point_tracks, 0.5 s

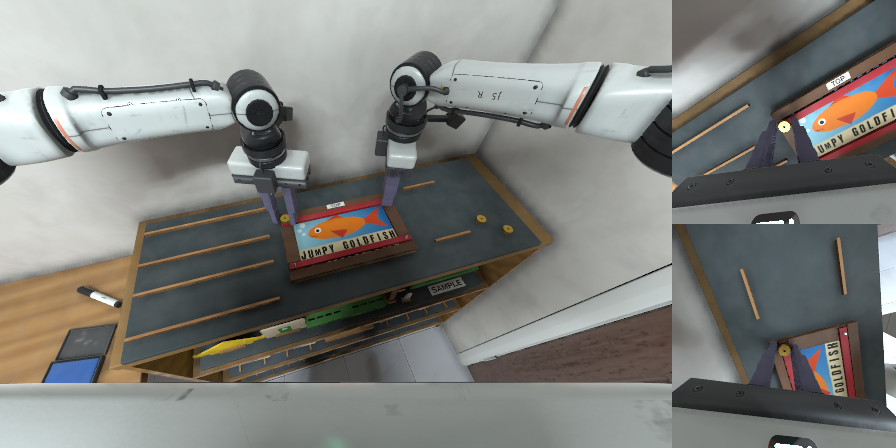R 121 -68 591, 0 58 82, -14 81 -57, 27. L -112 -16 551, 0 59 81, 99 9 -7, 28. Base. Head 0 54. Camera 489, 0 -58 -81
0: (396.7, 152.6, 0.493)
1: (386.7, 186.6, 0.604)
2: (386.3, 201.5, 0.577)
10: (272.6, 175.4, 0.454)
11: (294.4, 216.9, 0.550)
12: (272.9, 214.9, 0.553)
base: (0.000, 0.000, 0.000)
head: (-0.001, 0.948)

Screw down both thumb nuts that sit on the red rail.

0: (397.0, 152.3, 0.493)
1: (377.6, 190.0, 0.597)
2: (396.2, 197.7, 0.583)
10: (273.0, 175.8, 0.454)
11: (290.3, 208.7, 0.564)
12: (277.3, 223.9, 0.539)
head: (-0.003, 0.946)
